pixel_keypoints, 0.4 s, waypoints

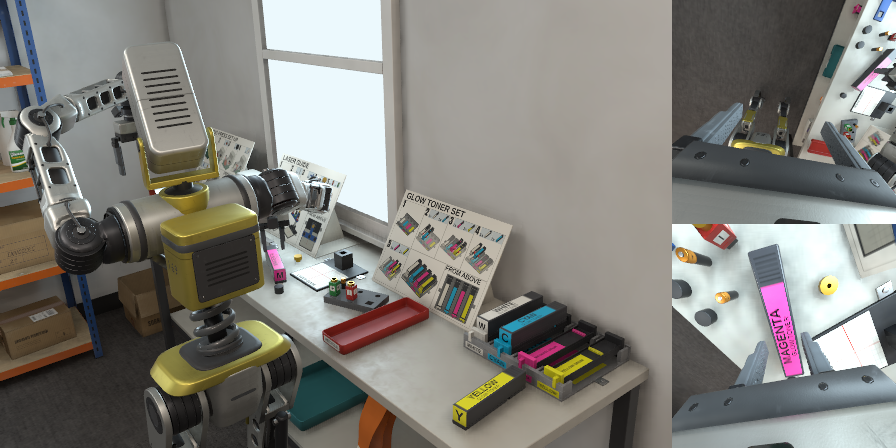R -201 73 2105, 6 93 36, 97 -14 20, 47. L -489 -150 1668, 6 93 36, 80 -26 54, 110. Base. Camera 901, -6 -93 -36

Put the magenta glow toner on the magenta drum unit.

R436506510 L302343500 B500500500
